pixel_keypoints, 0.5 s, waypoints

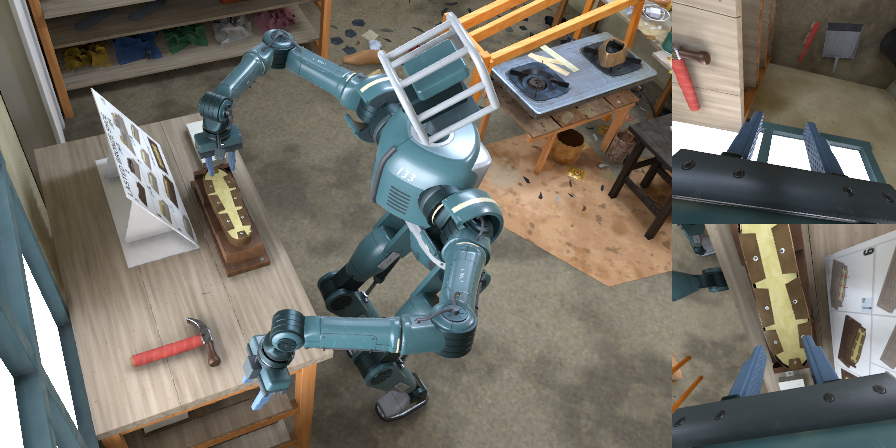R -300 -147 1785, -5 63 77, -92 28 -29, 46. L -166 336 1368, -38 68 62, 38 73 -57, 51. Base. Camera 1476, 7 -64 -77

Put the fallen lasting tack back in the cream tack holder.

R390413455399465451386461463 L436697500 B500500500
